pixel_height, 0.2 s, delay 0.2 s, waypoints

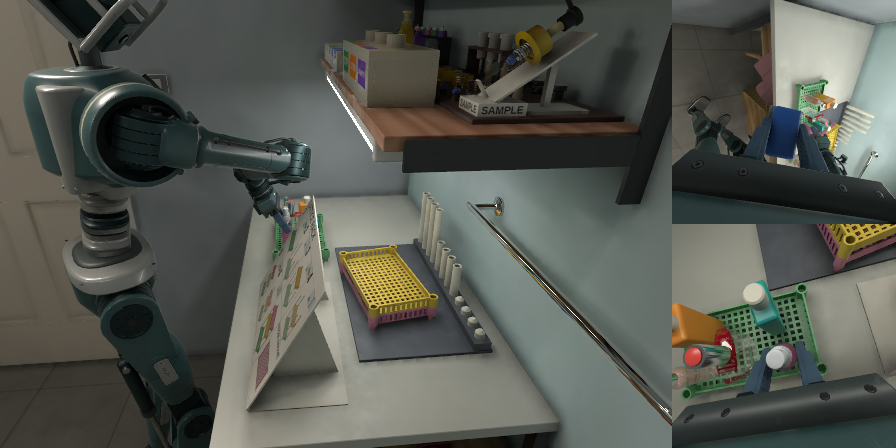R -146 571 1159, 50 87 5, 10 0 -99, 31. L -450 404 1377, 57 82 -8, 81 -58 -12, 35. Base. Camera 670, 0 44 90, 100 0 0

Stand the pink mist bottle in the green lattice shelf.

R286225099500501501498 L199150266500500500465 B500500500
